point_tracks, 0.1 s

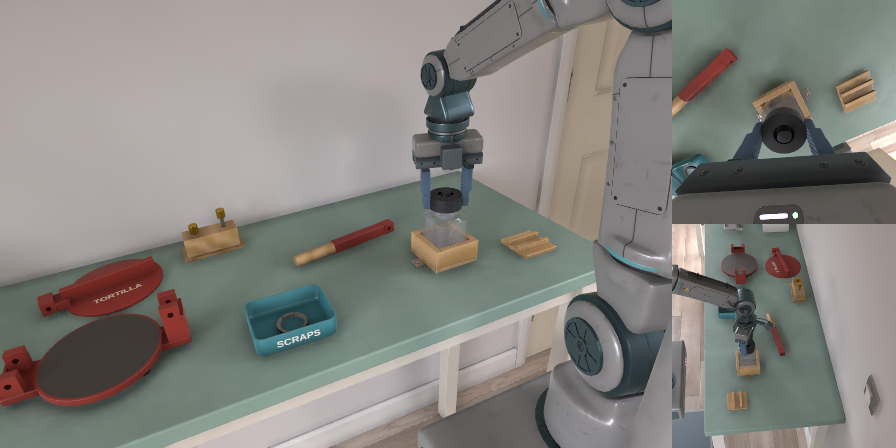R 198 -45 824, 9 86 50, 100 -8 -5, 57. Camera 494, -8 -87 -48
0: (446.1, 134.6, 0.765)
1: (423.0, 200.0, 0.826)
2: (465.9, 196.5, 0.822)

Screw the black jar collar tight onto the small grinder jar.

0: (445.9, 135.2, 0.765)
1: (427.5, 196.4, 0.840)
2: (462.7, 201.1, 0.810)
